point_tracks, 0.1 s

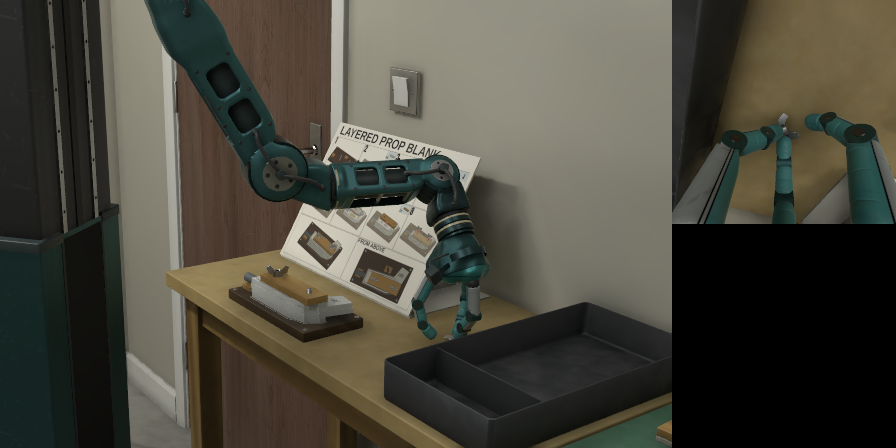R 189 170 1530, -1 96 27, -48 -24 84, 22, tips 0 -10 152, 32 18 152, -9 5 152. Base. Camera 607, 1 -96 -27
0: (457.5, 257.8, 1.497)
1: (461.8, 334.1, 1.513)
2: (446.4, 325.3, 1.548)
3: (0.000, -0.010, 0.152)
4: (0.032, 0.018, 0.152)
5: (-0.009, 0.005, 0.152)
base: (0.000, 0.000, 0.000)

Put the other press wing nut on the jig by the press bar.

0: (458.3, 259.3, 1.497)
1: (462.2, 335.4, 1.513)
2: (447.2, 326.8, 1.547)
3: (0.000, -0.011, 0.152)
5: (-0.006, 0.004, 0.152)
